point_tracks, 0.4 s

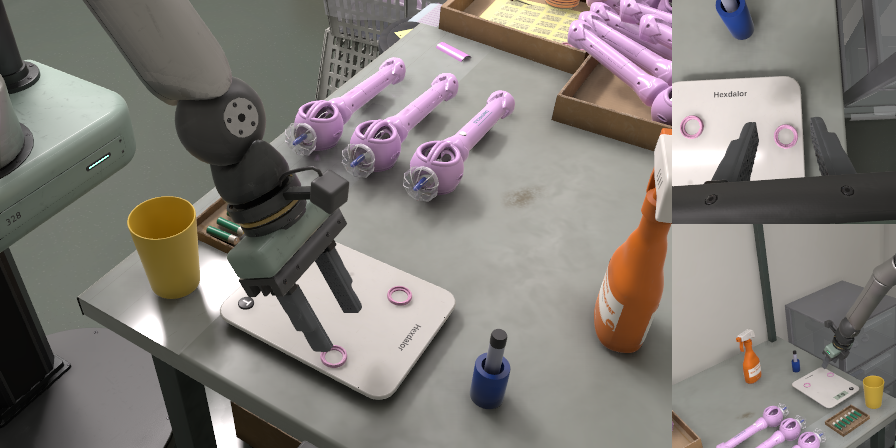R -2 93 707, 43 82 38, -51 57 -64, 46. Camera 611, -1 -75 -66
0: (275.6, 217.8, 0.661)
1: (349.7, 297.1, 0.728)
2: (314.6, 341.6, 0.685)

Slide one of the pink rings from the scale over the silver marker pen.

0: (278.8, 238.3, 0.678)
1: (350.9, 314.2, 0.745)
2: (317.3, 358.6, 0.702)
